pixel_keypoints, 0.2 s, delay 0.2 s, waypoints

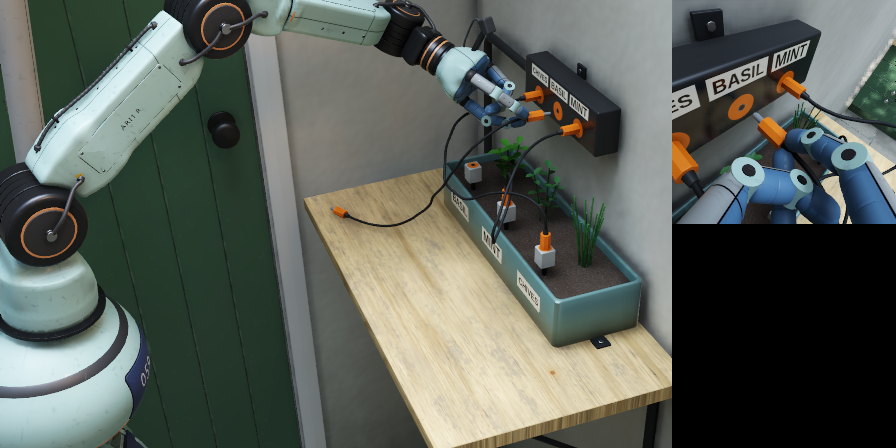R 289 -174 1532, 76 59 -28, -65 65 -38, 16, tips 0 28 102, 9 5 148, -9 5 147. Camera 985, -8 -84 -54

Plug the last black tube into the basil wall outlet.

R623272499687327499680339502t500500500i486499493m514499493
